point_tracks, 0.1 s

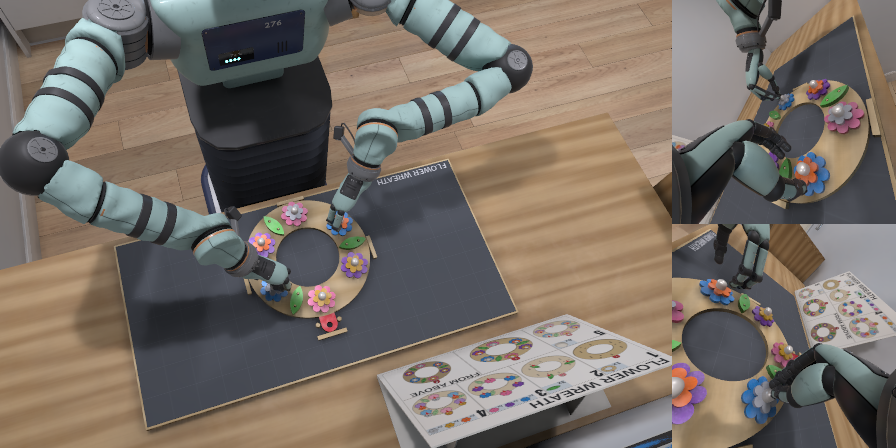R -119 115 1105, -5 41 91, 95 29 -8, 0, tips 12 36 104, 20 42 105, 5 43 105. L 12 -22 1159, -4 41 91, 46 -80 39, 39, tips 12 -14 105, 20 -65 105, 5 -65 106. Base. Camera 1128, 5 -41 -91
0: (270.5, 260.3, 0.995)
1: (269.2, 280.3, 1.106)
2: (278.9, 283.4, 1.104)
3: (0.012, 0.036, 0.104)
4: (0.020, 0.042, 0.105)
5: (0.005, 0.043, 0.105)
10: (344.2, 184.7, 1.050)
11: (347.3, 201.2, 1.171)
12: (334.2, 224.0, 1.148)
13: (0.012, -0.014, 0.105)
14: (0.020, -0.065, 0.105)
15: (0.005, -0.065, 0.106)
base: (0.000, 0.000, 0.000)

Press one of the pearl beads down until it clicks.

0: (270.0, 262.5, 1.002)
1: (268.7, 282.0, 1.112)
2: (278.3, 285.1, 1.110)
3: (0.014, 0.048, 0.100)
4: (0.018, 0.036, 0.103)
5: (0.004, 0.038, 0.103)
10: (357.0, 178.6, 1.023)
11: (358.8, 195.8, 1.143)
12: (345.5, 219.4, 1.121)
13: (0.012, -0.013, 0.105)
14: (0.020, -0.066, 0.105)
15: (0.005, -0.066, 0.105)
